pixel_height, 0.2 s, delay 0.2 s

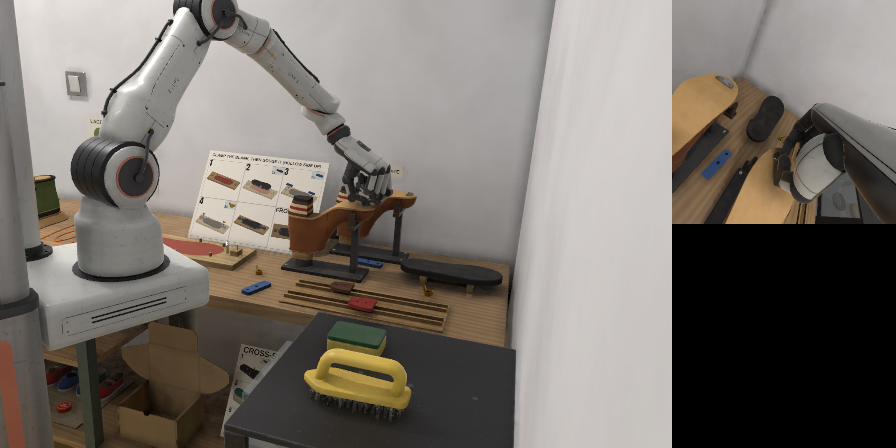R 101 374 1414, 0 100 2, 96 0 -30, 0, tips 24 56 153, 27 73 154, 10 63 92, -14 58 83, -31 58 75. Base. Camera 577, 1 29 96, 100 -5 0

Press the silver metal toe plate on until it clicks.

R365208198499500501500t501503501i500498500m500500500r499502499l500501499 B500500500
